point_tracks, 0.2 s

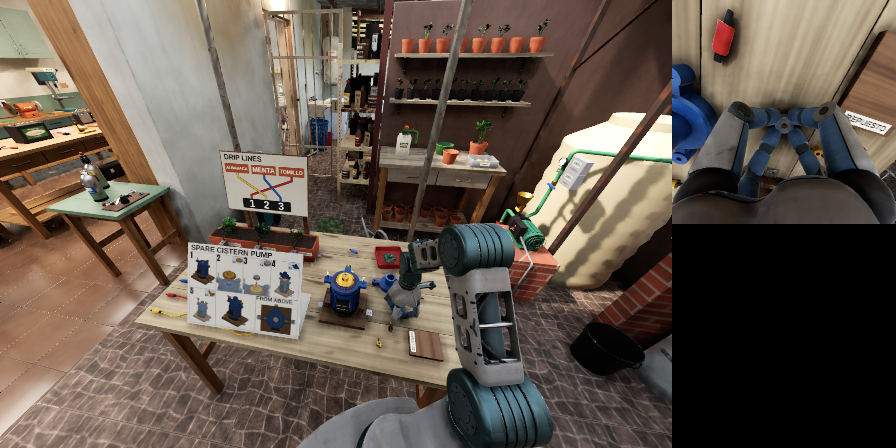R 240 331 853, 0 81 58, -60 47 -65, 21, tips 0 -19 157, 20 0 157, 0 21 157, -19 0 157. Base. Camera 783, 0 -81 -58
0: (404.3, 290.5, 0.783)
1: (400.9, 307.0, 0.866)
2: (396.3, 314.8, 0.839)
3: (0.000, -0.019, 0.157)
4: (0.020, 0.000, 0.157)
5: (0.000, 0.021, 0.157)
6: (-0.019, 0.000, 0.157)
base: (0.000, 0.000, 0.000)

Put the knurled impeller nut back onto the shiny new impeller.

0: (404.3, 291.0, 0.784)
1: (400.1, 308.8, 0.863)
2: (397.2, 313.8, 0.846)
3: (0.000, -0.010, 0.153)
4: (0.006, 0.000, 0.151)
5: (0.000, 0.006, 0.150)
6: (-0.006, 0.000, 0.151)
